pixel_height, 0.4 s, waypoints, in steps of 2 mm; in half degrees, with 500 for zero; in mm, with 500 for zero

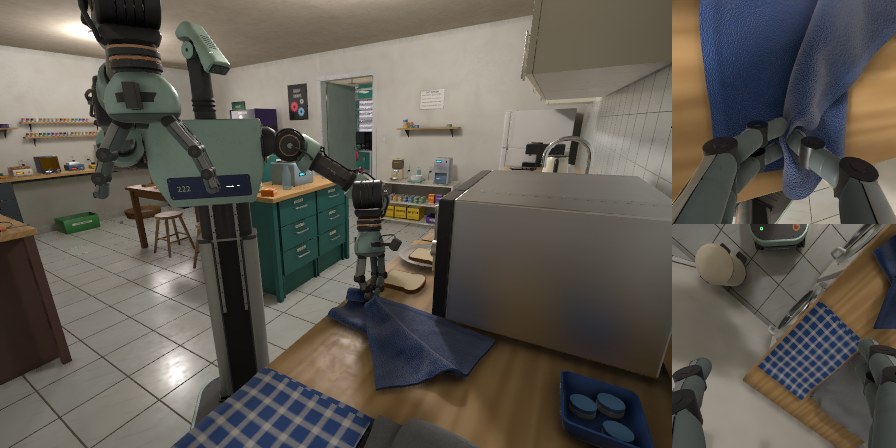R -257 73 466, 0 100 0, 98 0 21, 126, tips 0 -75 146, 12 74 147, -12 74 147. L 73 384 706, 0 96 -28, -68 -21 -71, 0, tips 0 11 147, 12 -5 148, -12 -6 147. Camera 1347, -1 29 96, 100 3 0

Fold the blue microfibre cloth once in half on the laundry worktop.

R158184637500500500500 L372298471501499499501t500489495i500509496m500506497
